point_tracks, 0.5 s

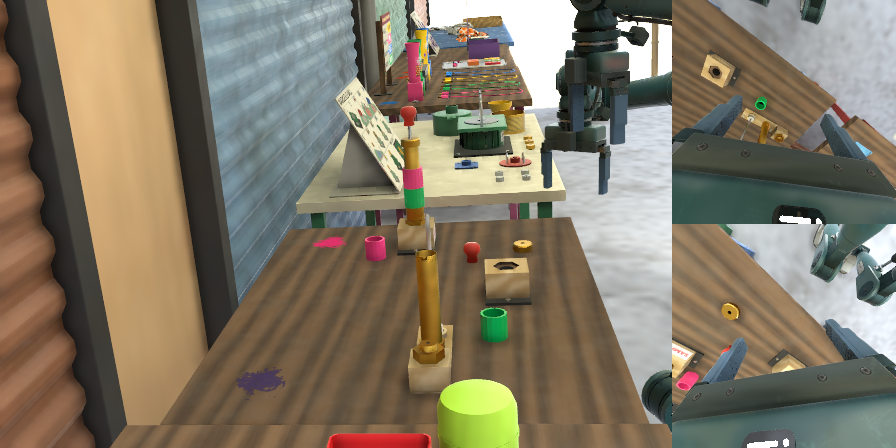R 481 -79 1671, 7 96 27, 72 13 -68, 110. L 402 -146 1282, 9 95 29, 22 26 -94, 110. Base. Camera 1339, -10 -95 -29
0: (573.9, 124.7, 1.639)
1: (544.9, 180.8, 1.715)
2: (604.3, 187.2, 1.627)
10: (595.3, 49.9, 1.247)
11: (618.2, 135.5, 1.221)
12: (574.6, 122.3, 1.343)
base: (0.000, 0.000, 0.000)

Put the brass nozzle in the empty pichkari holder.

0: (572.9, 125.3, 1.639)
1: (544.2, 181.4, 1.715)
2: (603.5, 187.6, 1.627)
10: (593.7, 50.8, 1.247)
11: (616.9, 136.4, 1.221)
12: (573.4, 123.2, 1.343)
base: (0.109, -0.007, -0.205)
